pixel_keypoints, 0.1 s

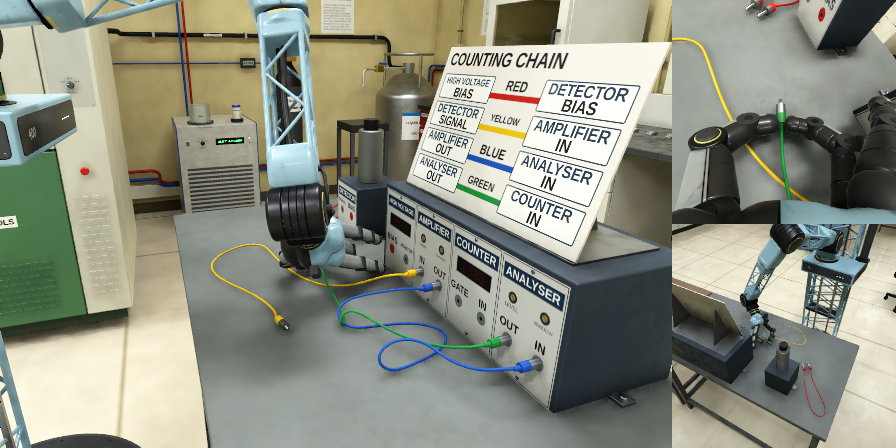R -26 76 976, 11 33 94, 99 -13 -7, 5, tips 0 -18 159, 30 112 166, 0 10 161, -30 113 166. Camera 418, 0 -94 -33

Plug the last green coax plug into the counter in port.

R477513493481542493491540494t500509495i500492505m500488493r500492505
